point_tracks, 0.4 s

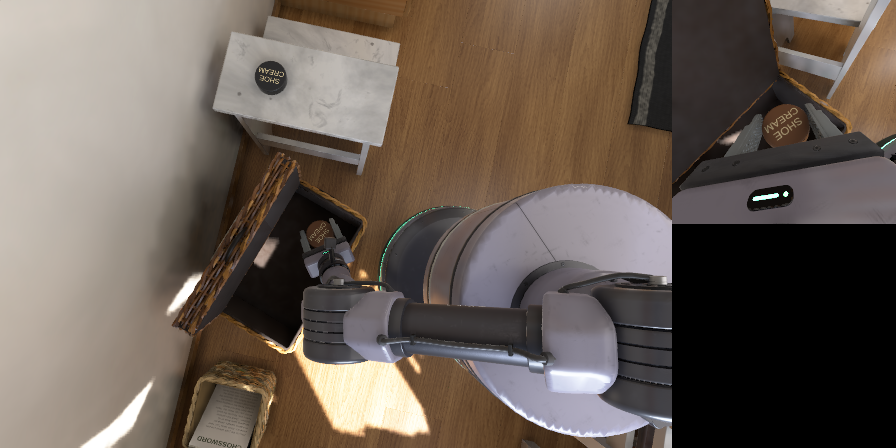R -46 16 1092, -23 -53 82, 92 -39 2, 71. Camera 1441, -1 -7 -100
0: (327.5, 256.5, 0.994)
1: (301.2, 235.9, 1.091)
2: (333.4, 222.4, 1.093)

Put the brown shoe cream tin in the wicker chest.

0: (328.1, 256.2, 1.029)
1: (304.0, 236.1, 1.126)
2: (331.8, 224.2, 1.128)
